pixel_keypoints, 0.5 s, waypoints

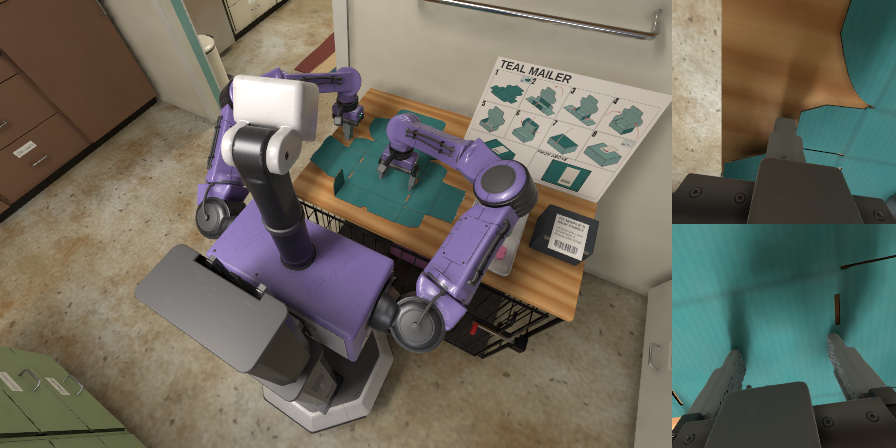R 194 -141 997, 7 52 85, 86 40 -32, 91. L 45 -316 1106, 6 52 85, 86 40 -31, 0. Base. Camera 798, -7 -53 -85

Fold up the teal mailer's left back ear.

R563397511543426511576446508 L512330512515372511510370511 B500500500
